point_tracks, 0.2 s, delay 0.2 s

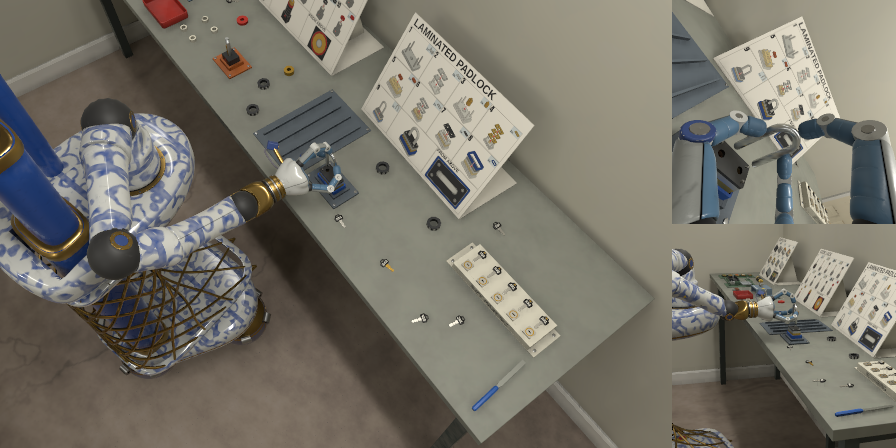R -9 -163 1424, 82 -50 28, 49 35 -80, 42, tips 0 -29 132, 22 13 131, -27 16 133. Base. Camera 1285, 0 -49 -87
0: (289.0, 178.7, 1.390)
1: (325.1, 151.3, 1.448)
2: (337.6, 158.0, 1.399)
3: (0.000, -0.029, 0.132)
4: (0.022, 0.013, 0.131)
5: (-0.027, 0.016, 0.133)
base: (0.000, 0.000, 0.000)

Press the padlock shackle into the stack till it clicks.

0: (289.2, 183.5, 1.408)
1: (326.2, 157.1, 1.461)
2: (335.6, 162.2, 1.423)
3: (0.000, -0.025, 0.130)
5: (-0.024, 0.012, 0.131)
